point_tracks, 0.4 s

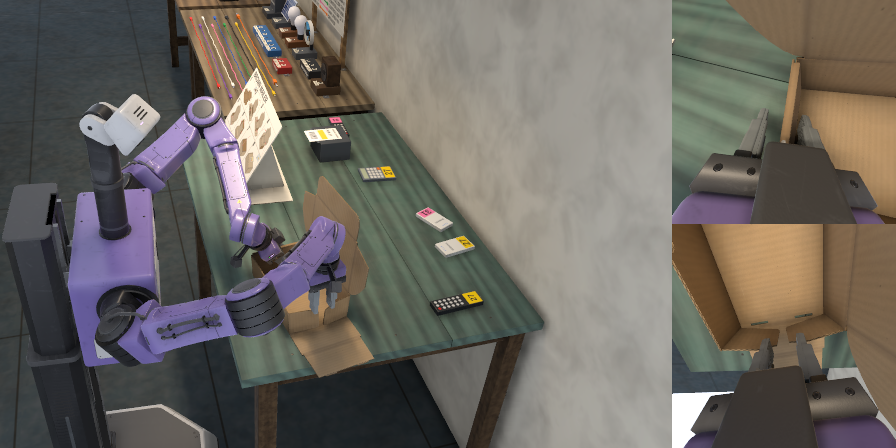R -33 195 1681, -5 80 60, 88 -25 40, 35. L -143 87 1895, 40 37 84, 42 73 -53, 44. Base. Camera 1229, 7 -81 -59
0: (323.3, 265.5, 1.609)
1: (311.3, 306.5, 1.670)
2: (331.3, 299.9, 1.692)
10: (261.2, 239.2, 1.795)
11: (287.2, 263.6, 1.878)
12: (278.2, 245.8, 1.912)
base: (0.000, 0.000, 0.000)

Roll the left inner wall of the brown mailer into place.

0: (323.2, 267.8, 1.615)
1: (310.6, 308.8, 1.675)
2: (331.1, 302.1, 1.698)
10: (260.3, 244.6, 1.809)
11: (286.9, 267.0, 1.894)
12: (278.0, 249.0, 1.927)
